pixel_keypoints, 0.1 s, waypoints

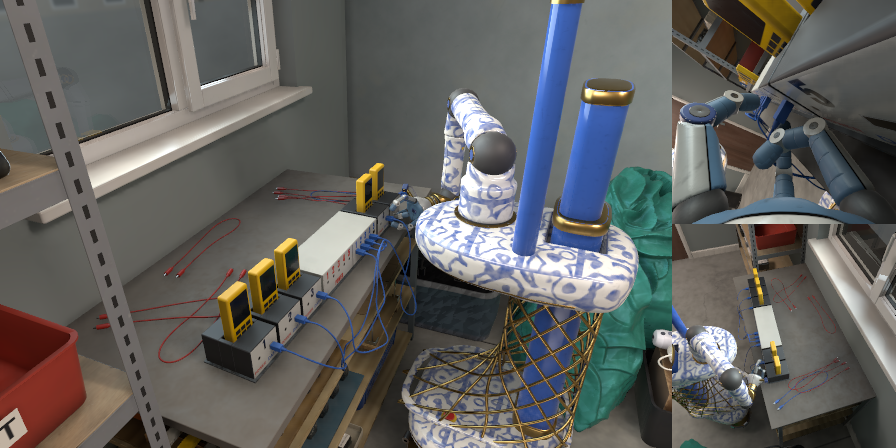R 180 -16 1510, -84 30 -45, 1 84 54, 35, tips 0 -38 142, -18 -10 95, -16 9 147. Base. Camera 1501, -4 -88 -47

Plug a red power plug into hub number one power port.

R597467510570473512569491508t500500500i500500500m500500500 B501499500
